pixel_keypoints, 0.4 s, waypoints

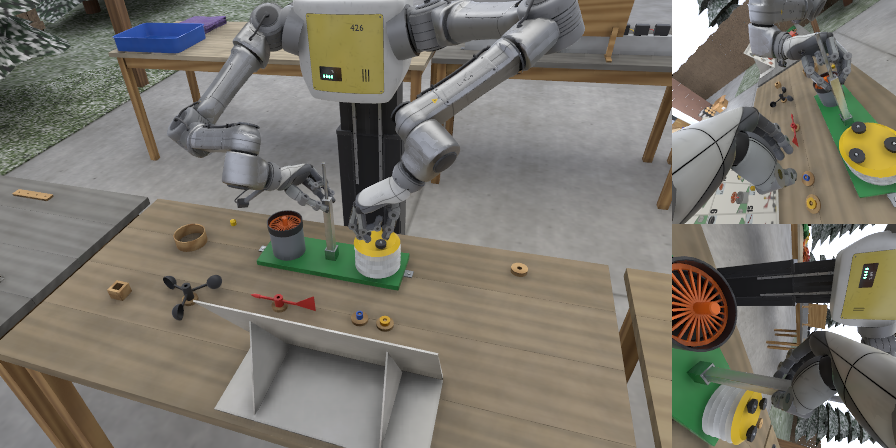R -24 -51 1189, 78 60 16, 31 -61 73, 15, tips 16 32 134, 26 64 136, 7 64 135, -11 47 60. L 85 20 1020, 7 80 59, 99 -2 -10, 21, tips 15 -32 134, 26 -69 136, 7 -69 136, -11 -44 71. Base. Camera 847, -7 -80 -59

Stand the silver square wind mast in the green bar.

R451432508489479513490471503t501513496i499493498m499494498r500499500 L537441500547512500530513500t500500500m500500500r500500500 B500500500
